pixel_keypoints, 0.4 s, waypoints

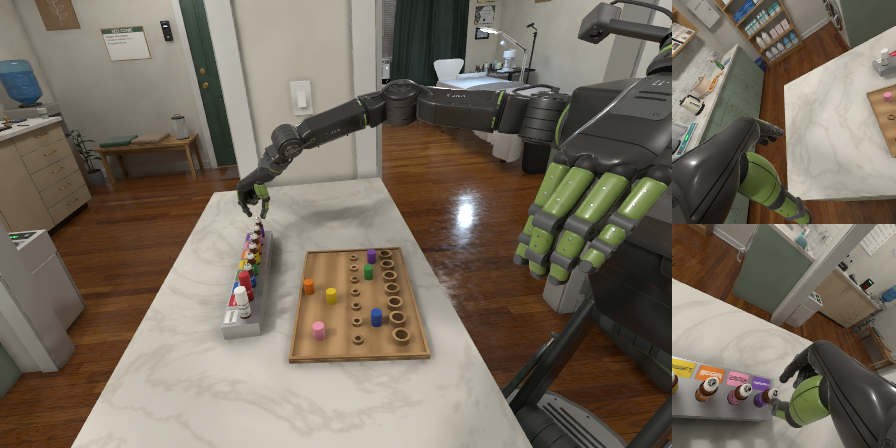R -215 -29 936, 2 88 48, -97 -10 23, 13, tips 15 27 125, 15 66 125, 7 44 75, -10 40 66, -21 39 59. L 218 13 315, 6 88 48, 91 -25 33, 96, tips 15 12 123, 21 -106 124, 4 -106 125, -13 -107 122, -28 -104 102. Base. Camera 511, -6 -88 -48

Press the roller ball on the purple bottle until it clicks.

R414428507425491507417490505t500501500i500500500m500500500r500500500l499500499 L778316499777499500690550500 B500500500
